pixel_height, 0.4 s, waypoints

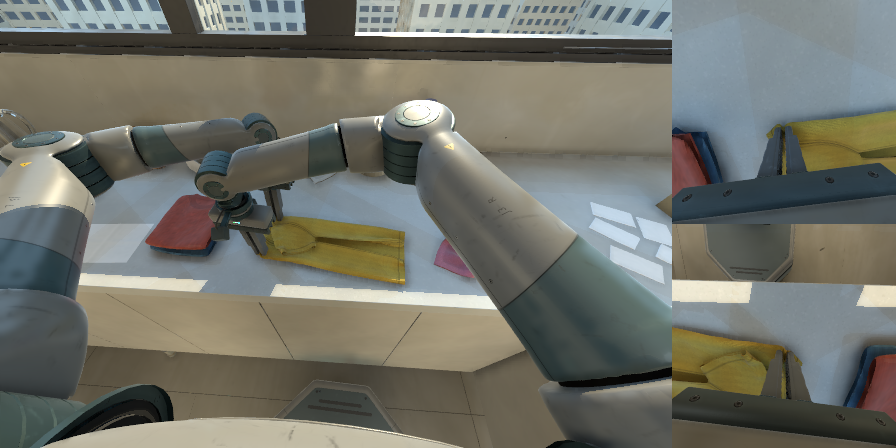R -205 501 362, 2 100 9, -98 0 18, 7. L -182 501 491, -1 100 -8, 98 0 -18, 7. Base. Head 6 47. Camera 518, 0 74 67, 100 0 0

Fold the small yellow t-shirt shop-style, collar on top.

R262249015499500500495 L278216014499500500501 B500500500
